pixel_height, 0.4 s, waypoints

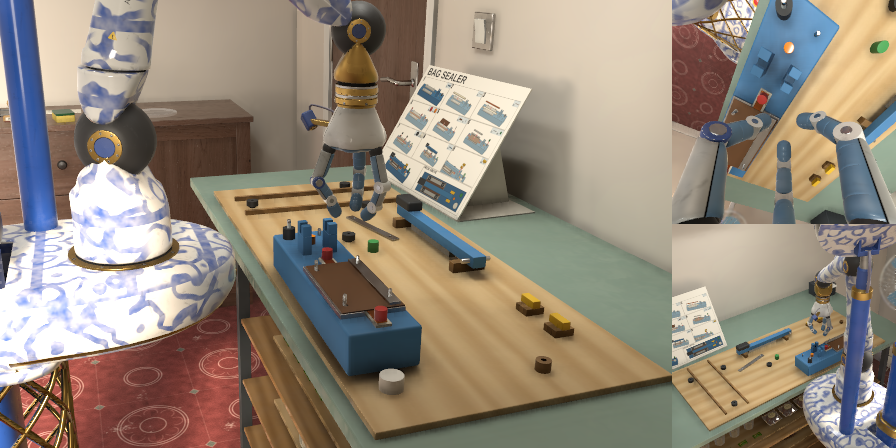R 30 318 1015, 0 100 0, 95 0 32, 34, tips 0 -25 146, 22 12 147, -21 12 147. Base. Camera 470, 1 32 95, 100 -2 0

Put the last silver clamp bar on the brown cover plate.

R352206152500500500501t500499500i500500500m500500500 B499584500
